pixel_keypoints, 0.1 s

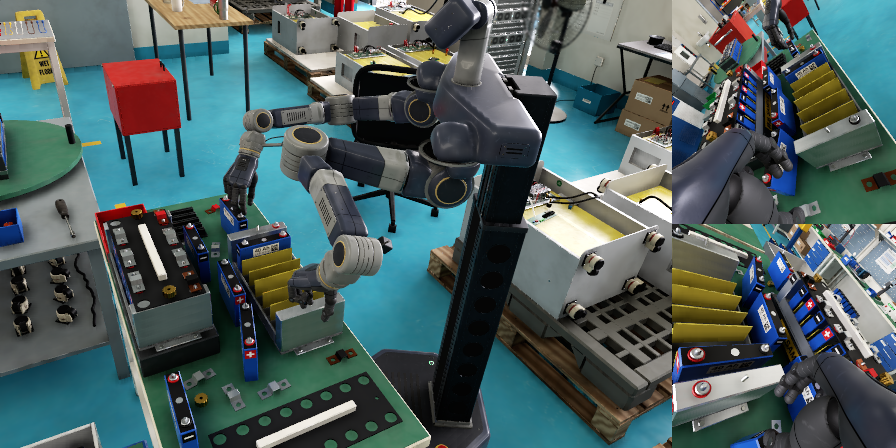R -252 -52 1507, -6 84 54, -32 49 -81, 36, tips 15 22 125, 24 72 126, 7 72 126, -10 40 66, -22 39 59. L -41 170 1090, -5 83 55, 67 44 -60, 40, tips 15 -19 124, 24 -74 126, 6 -74 125, -10 -40 66, -21 -39 59. Base. Camera 962, 6 -83 -55

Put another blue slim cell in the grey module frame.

R402406519410458514398467522t500500500i500500500m500500500l500500500 L481554500490637498468611501t500500500i500500499m500500501r500500500l500500500 B500500500
